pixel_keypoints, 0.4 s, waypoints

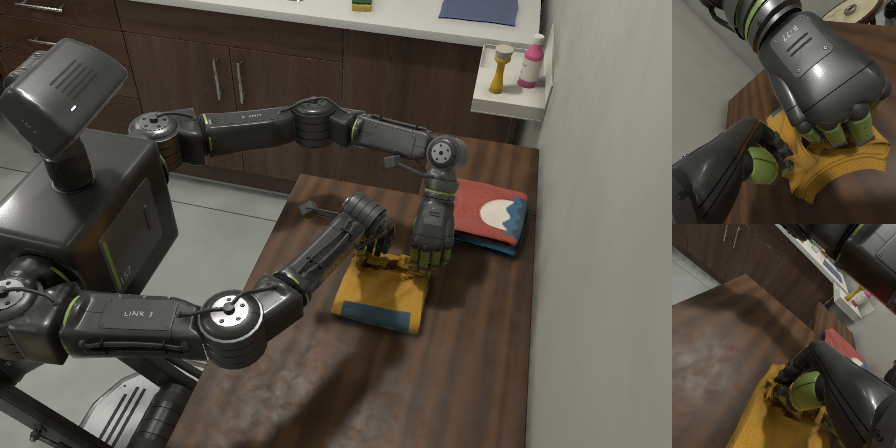R 56 55 1223, 0 72 69, 26 -67 70, 1, tips 14 37 125, 21 52 126, 4 53 126, -13 48 122, -28 49 109. L 166 75 1201, -1 72 70, 26 -67 69, 0, tips 15 -41 124, 21 -56 126, 4 -54 126, -12 -48 122, -27 -50 110. Base. Camera 933, 1 -72 -70

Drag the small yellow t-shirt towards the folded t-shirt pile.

R529474500525547498527532502t501492499i500518501m500513499r499524502l497524502 L589490500582546502581563497t500512500i500486500m499483500r499475502l497476502 B500500500
